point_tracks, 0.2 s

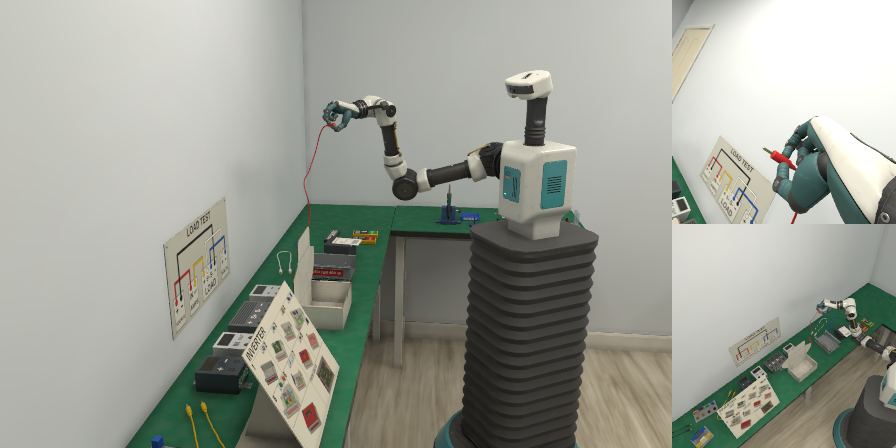R -26 -325 2078, -52 79 -32, -63 -61 -49, 0, tips 18 36 106, 19 56 108, 6 45 63, -10 43 56, -22 42 51. Base. Camera 920, -1 -96 -30
0: (345.7, 99.9, 2.116)
1: (329.1, 128.1, 2.083)
2: (325.3, 124.0, 2.073)
3: (0.018, 0.036, 0.106)
4: (0.019, 0.056, 0.108)
5: (0.006, 0.045, 0.063)
6: (-0.010, 0.043, 0.056)
7: (-0.022, 0.042, 0.051)
base: (0.000, 0.000, 0.000)

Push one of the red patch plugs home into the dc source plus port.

0: (345.7, 99.9, 2.116)
1: (329.0, 128.0, 2.082)
2: (325.2, 123.9, 2.073)
3: (0.020, 0.050, 0.098)
4: (0.022, 0.043, 0.099)
7: (-0.021, 0.042, 0.051)
